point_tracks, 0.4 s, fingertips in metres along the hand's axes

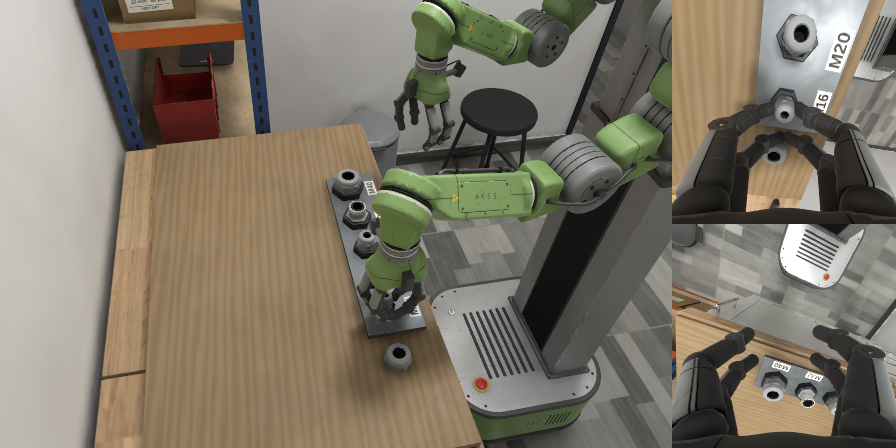R 179 -195 1158, -1 69 72, 56 60 -57, 65, tips 18 -40 147, 18 40 147, -18 40 147, -18 -40 147. L 92 140 935, -2 69 73, 94 -24 24, 16, tips 19 16 147, 18 -16 146, -18 -5 143, -18 6 143. Base. Camera 832, 1 -69 -72
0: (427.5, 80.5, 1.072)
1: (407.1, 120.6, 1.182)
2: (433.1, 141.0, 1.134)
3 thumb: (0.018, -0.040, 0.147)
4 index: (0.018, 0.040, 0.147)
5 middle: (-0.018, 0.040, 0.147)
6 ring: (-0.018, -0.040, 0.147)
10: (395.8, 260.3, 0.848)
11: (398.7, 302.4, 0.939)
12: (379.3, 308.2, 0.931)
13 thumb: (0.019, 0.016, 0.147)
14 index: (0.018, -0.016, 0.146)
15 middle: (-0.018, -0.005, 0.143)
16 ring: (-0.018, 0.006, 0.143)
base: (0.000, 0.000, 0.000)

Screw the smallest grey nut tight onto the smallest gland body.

0: (427.3, 80.8, 1.072)
1: (407.0, 120.8, 1.182)
2: (433.0, 141.2, 1.134)
3 thumb: (0.018, -0.041, 0.147)
5 middle: (-0.018, 0.041, 0.147)
10: (384.3, 259.7, 0.852)
11: (384.1, 308.1, 0.934)
12: (374.0, 301.8, 0.943)
13 thumb: (0.019, -0.001, 0.139)
14 index: (0.018, 0.008, 0.136)
15 middle: (-0.018, 0.007, 0.136)
16 ring: (-0.018, -0.008, 0.136)
